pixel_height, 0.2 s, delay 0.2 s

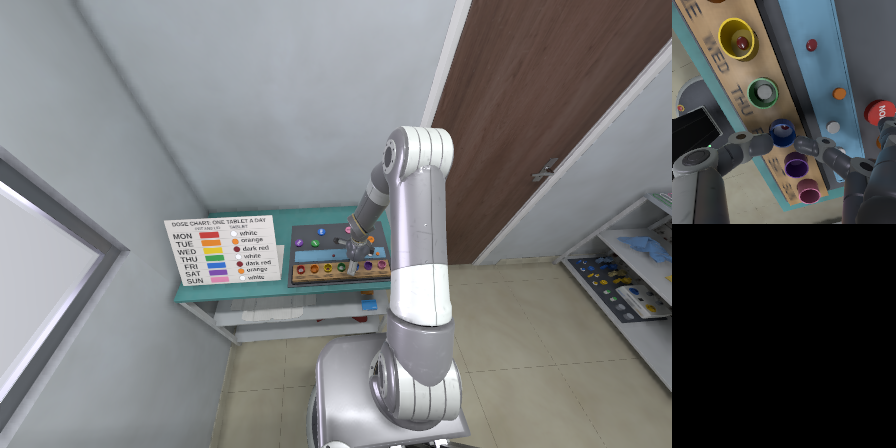R 87 865 510, 0 100 0, 36 0 93, 24, tips 0 -25 158, 30 120 160, 0 22 160, -30 120 161. Base. Camera 921, 0 76 65, 100 0 0

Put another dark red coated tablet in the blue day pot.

R360263077500500500495t500503500i500504497m500498500r500504496 B500500500
